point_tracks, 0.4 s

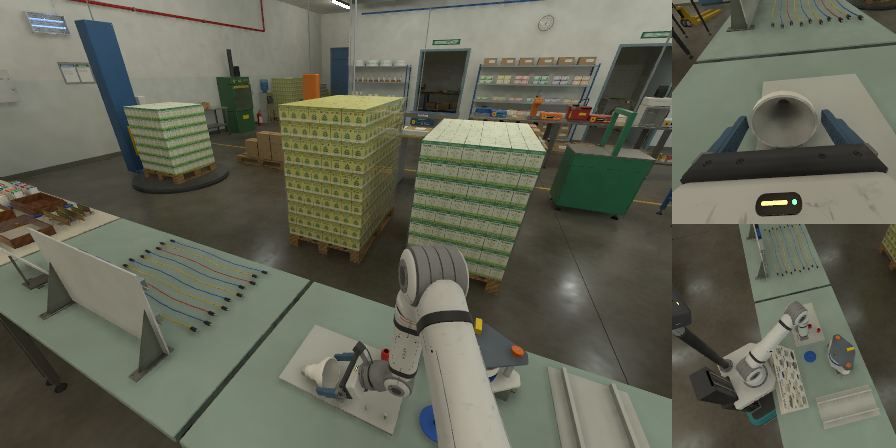R -17 437 830, -78 26 57, 43 -43 79, 106. Base. Camera 838, 0 -88 -48
0: (363.7, 374.1, 0.762)
1: (319.0, 391.9, 0.781)
2: (338.4, 355.2, 0.880)
base: (0.000, 0.000, 0.000)

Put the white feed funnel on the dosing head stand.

0: (363.6, 375.0, 0.763)
1: (322.5, 386.3, 0.797)
2: (335.6, 361.3, 0.866)
base: (0.000, 0.000, -0.001)
